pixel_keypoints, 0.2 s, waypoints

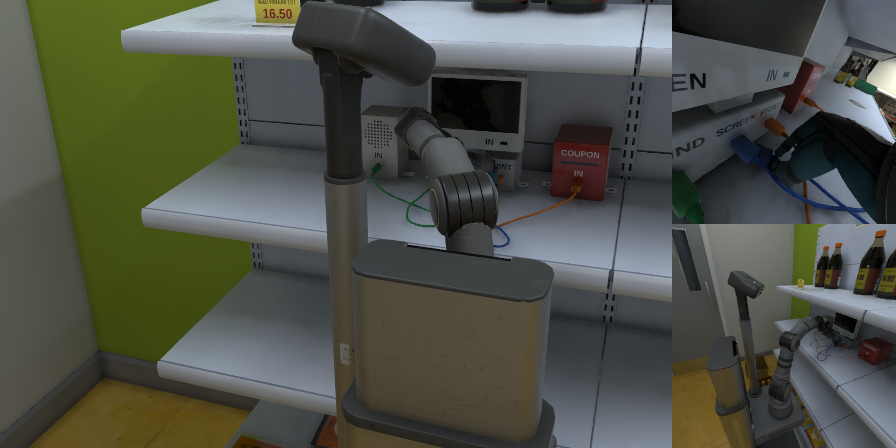R 285 -68 1490, 19 64 74, 98 -7 -19, 1, tips 12 29 104, 13 49 105, 6 37 62. Base. Camera 593, -4 -91 -42

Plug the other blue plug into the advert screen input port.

R639383502639449501647447502t500500500i500500500m500499500
